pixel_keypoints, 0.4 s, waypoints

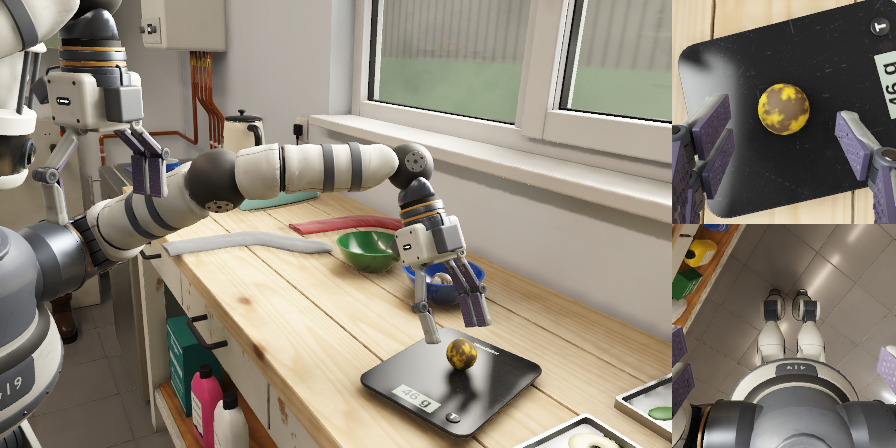R -255 -18 612, -3 95 31, -41 27 -87, 120. L 165 140 761, 26 96 -8, -84 18 -51, 73. Camera 439, 3 -95 -31

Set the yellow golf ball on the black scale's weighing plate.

R262312500 L579454508563594492637559523
